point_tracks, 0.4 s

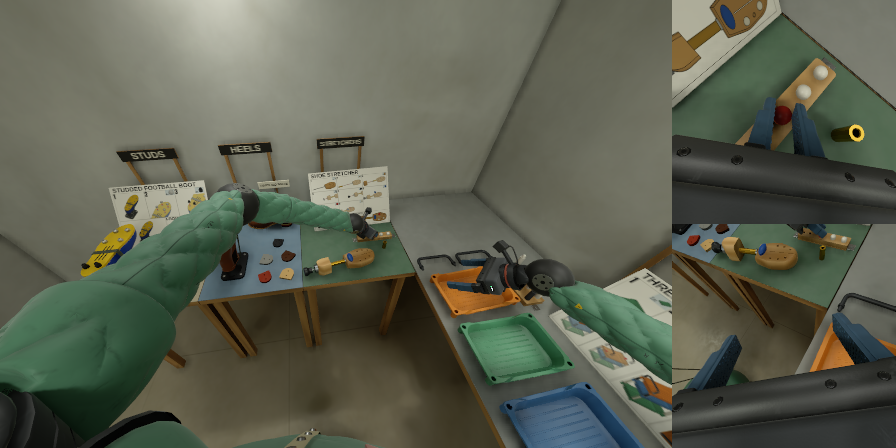R 387 155 702, -56 13 82, 68 -49 54, 104. L 190 46 1133, 55 23 80, 64 51 -58, 21. Base. Camera 825, 0 -75 -66
0: (503.2, 274.6, 0.604)
1: (450.3, 285.1, 0.669)
2: (465.6, 261.0, 0.736)
10: (361.9, 226.9, 1.037)
11: (375.6, 234.2, 1.121)
12: (369.7, 229.9, 1.145)
base: (0.000, 0.000, 0.000)

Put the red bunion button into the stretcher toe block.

0: (503.1, 274.6, 0.604)
1: (450.3, 285.1, 0.669)
2: (465.5, 261.0, 0.736)
10: (358.4, 223.6, 1.007)
11: (371.8, 231.2, 1.094)
12: (369.1, 228.9, 1.106)
